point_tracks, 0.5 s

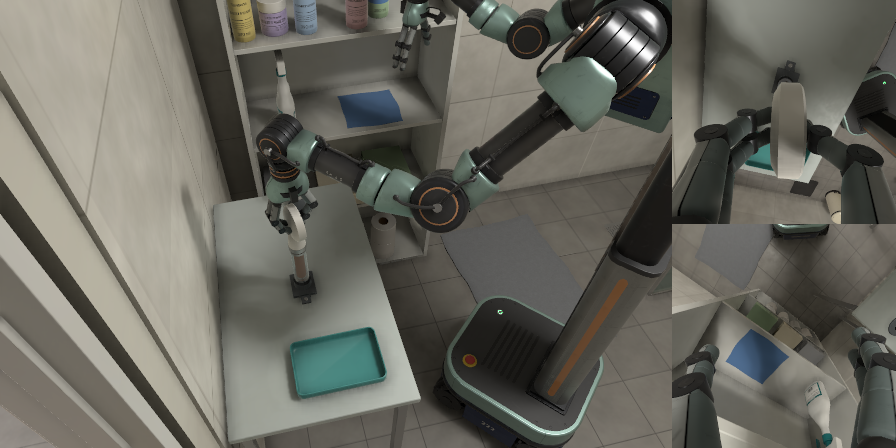R 215 -476 1404, 4 67 74, -60 61 -51, 126, tips 0 -75 146, 12 74 147, -12 74 147. L -95 -3 1117, 3 67 74, 90 -34 26, 18, tips 0 20 144, 12 -15 146, -12 -15 146. Base. Camera 1069, -4 -67 -74
0: (415.9, 8.4, 1.315)
1: (426.1, 39.7, 1.442)
2: (398.3, 62.8, 1.367)
3: (0.000, -0.075, 0.146)
4: (0.012, 0.074, 0.147)
5: (-0.012, 0.074, 0.147)
10: (286.0, 182.0, 1.028)
11: (299.8, 218.8, 1.122)
12: (283.8, 224.6, 1.112)
13: (0.000, 0.020, 0.144)
14: (0.012, -0.015, 0.146)
15: (-0.012, -0.015, 0.146)
base: (0.000, 0.000, 0.000)

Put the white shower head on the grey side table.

0: (416.1, 8.3, 1.315)
1: (426.2, 39.7, 1.442)
2: (398.4, 62.7, 1.367)
10: (285.8, 180.6, 1.025)
11: (296.2, 217.9, 1.119)
12: (287.9, 223.3, 1.109)
13: (0.000, -0.002, 0.134)
14: (0.012, 0.004, 0.138)
15: (-0.012, 0.005, 0.138)
